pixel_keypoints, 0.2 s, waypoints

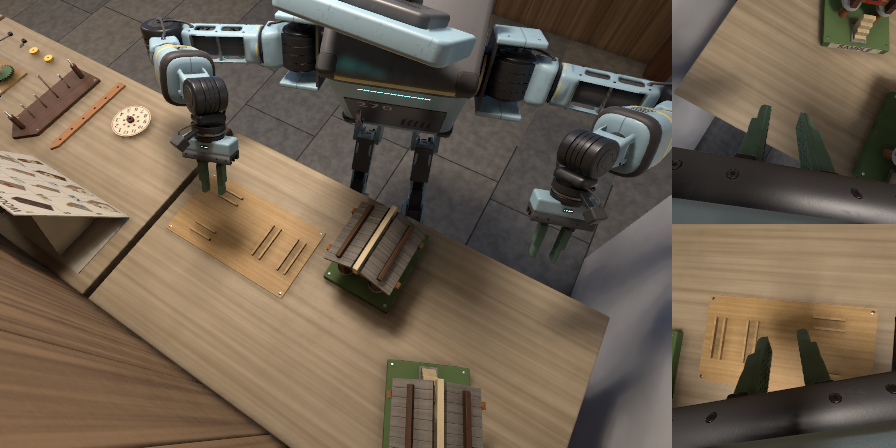R -279 -83 920, -8 85 52, -97 -18 15, 28. L 415 56 802, -9 85 51, -97 -20 15, 28. Base. Camera 969, -5 -45 -89

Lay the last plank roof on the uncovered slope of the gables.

done
